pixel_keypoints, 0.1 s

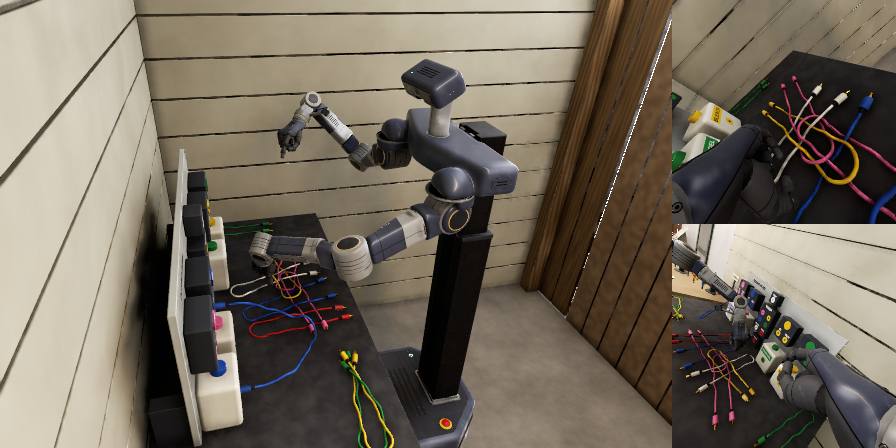R -168 -257 1775, -6 98 18, -60 11 -79, 0, tips 33 78 94, 29 110 121, 6 41 64, -10 38 59, -22 37 54. L -218 185 1554, -2 86 51, 16 51 -85, 13, tips 17 -27 106, 17 -67 108, 6 -43 75, -10 -40 66, -21 -39 60. Base. Camera 1014, 2 -86 -51

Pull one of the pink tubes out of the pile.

R456349500456397500453397500t500500501i500500500m500500500r500500500l500500500 L433538501435587504434580498t500500500i500499501m500501499r500500500l500500500 B500500500
